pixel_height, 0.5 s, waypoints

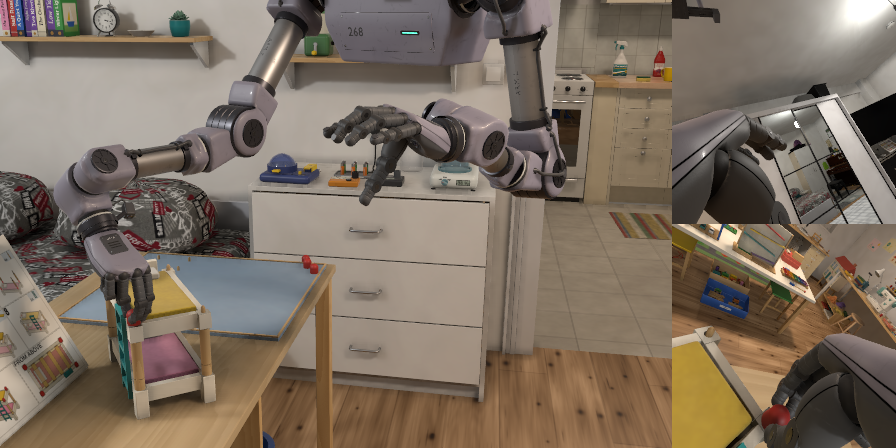R -338 486 1133, 0 100 -4, 75 -2 -66, 15, tips 15 31 124, 22 62 125, 5 59 125, -12 43 56, -28 40 51. L 21 202 949, -71 54 -45, 35 83 45, 96, tips 15 12 123, 26 -105 124, 5 -106 125, -16 -106 122, -40 -102 103. Base. Camera 679, 0 28 96, 100 0 0

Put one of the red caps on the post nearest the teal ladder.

R132313191500500500503t500498500i500501500m500501500r500500500l500499500 L352165478500500499500 B500500500
